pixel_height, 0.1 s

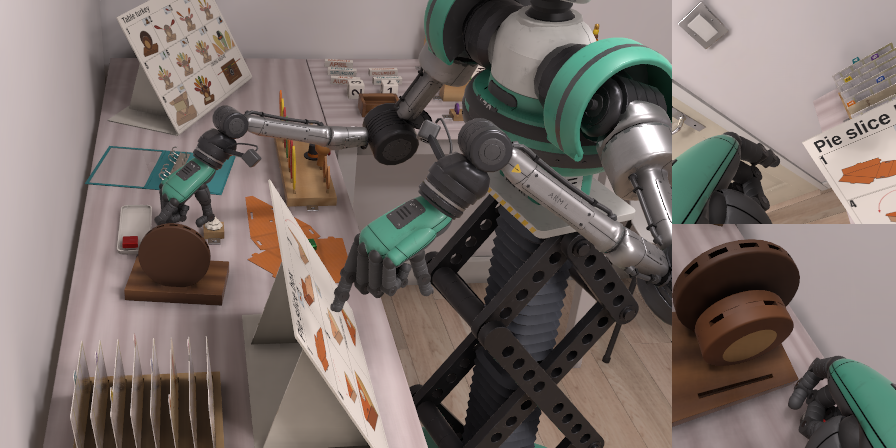R -230 925 1565, -1 100 0, -79 -1 -61, 27, tips 16 18 107, 17 76 107, 6 44 74, -10 40 66, -21 39 59. L 92 654 979, 0 100 0, 93 0 37, 72, tips 15 12 123, 16 -105 124, 6 -43 75, -10 -40 66, -21 -39 60. Base. Camera 978, 3 50 87, 100 -5 0

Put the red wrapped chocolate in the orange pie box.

R167227053500519500501t499500500i500500500m500500500r500500500l501500500 L381294323500500500499t500500500i500500500m500500500r500500500l500500500 B500500500
